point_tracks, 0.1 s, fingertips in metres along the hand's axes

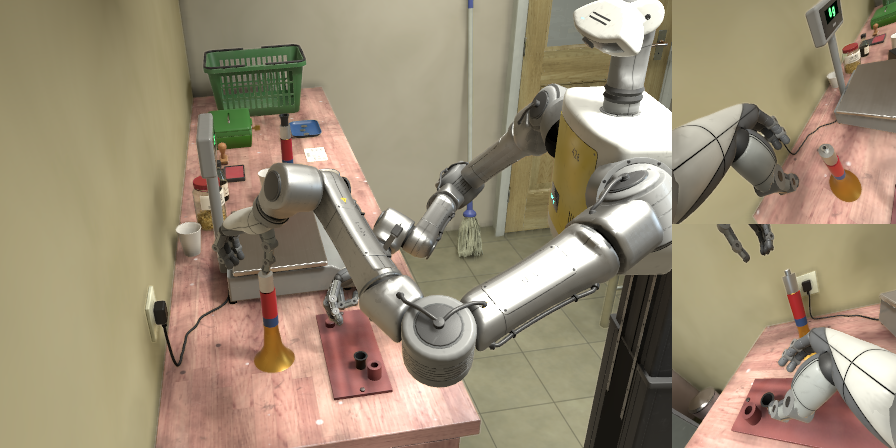R 42 196 1374, 9 91 -40, -100 8 -5, 55, tips 13 15 134, 26 87 135, 7 86 135, -11 43 71. L -159 70 1215, 1 81 59, 89 26 -37, 48, tips 13 -19 134, 25 -83 135, 7 -83 135, -11 -83 132. Base. Camera 941, -4 -87 -49
0: (349.1, 262.4, 1.422)
1: (372.3, 313.4, 1.376)
2: (337.4, 316.4, 1.372)
3 thumb: (0.013, 0.015, 0.134)
4 index: (0.026, 0.087, 0.135)
5 middle: (0.007, 0.086, 0.135)
6 ring: (-0.011, 0.043, 0.071)
10: (244.8, 207.6, 1.144)
11: (266.2, 264.9, 1.202)
12: (235.9, 254.9, 1.228)
13 thumb: (0.013, -0.019, 0.134)
14 index: (0.025, -0.083, 0.135)
15 middle: (0.007, -0.083, 0.135)
16 ring: (-0.011, -0.083, 0.132)
base: (0.000, 0.000, 0.000)

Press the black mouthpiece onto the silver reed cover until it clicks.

0: (349.2, 262.3, 1.423)
1: (372.4, 313.3, 1.376)
2: (337.5, 316.4, 1.372)
4 index: (0.025, 0.087, 0.135)
10: (244.6, 207.8, 1.144)
11: (266.0, 265.1, 1.202)
12: (235.7, 255.1, 1.227)
14 index: (0.025, -0.084, 0.136)
16 ring: (-0.011, -0.084, 0.132)
